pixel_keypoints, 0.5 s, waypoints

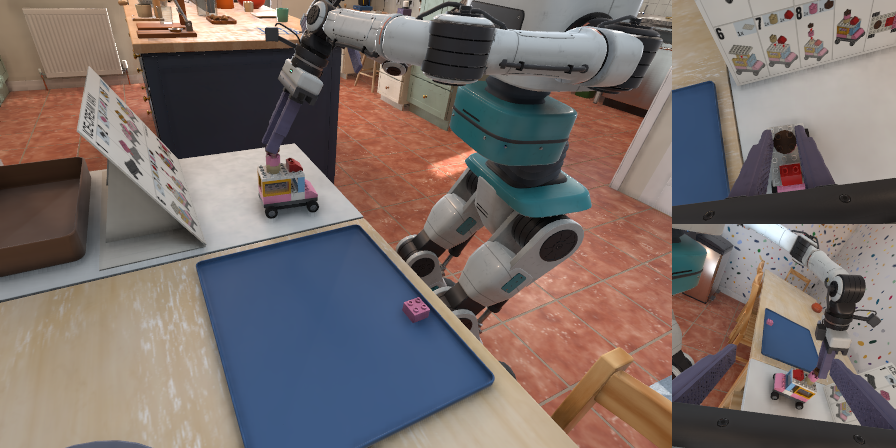R -2 -426 968, 15 80 -59, -85 -20 -49, 128. L -139 -173 818, -47 80 37, -33 -55 77, 31. Camera 1233, 5 -82 -57

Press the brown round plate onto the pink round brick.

R492213500 L458304502433379489436384517
